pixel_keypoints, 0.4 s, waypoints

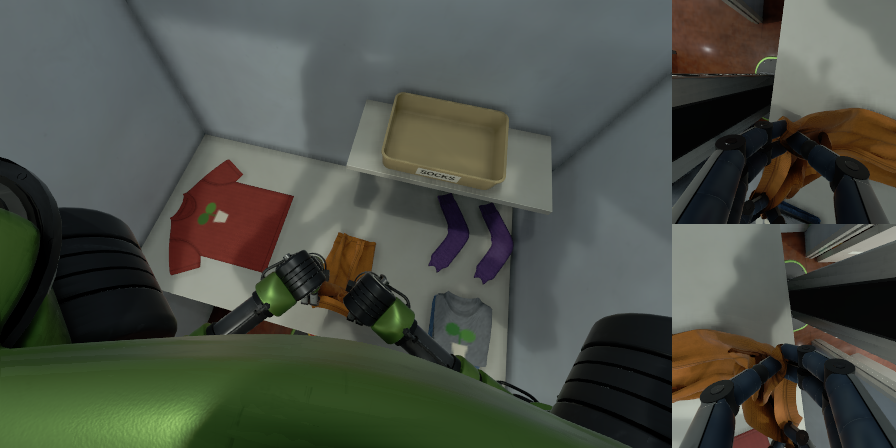R 53 228 767, -14 62 77, -30 71 -63, 0, tips 0 -10 144, 12 4 146, -12 3 146. L -60 191 784, -2 65 76, 18 -74 64, 0, tips 0 11 144, 12 -2 146, -12 -2 147. Base. Camera 967, 0 -40 -92

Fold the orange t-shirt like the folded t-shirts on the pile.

R531589472521622468519632466t500527484i500479488m500480488 L476559473477597469476607467t500473484i500521488m500524486
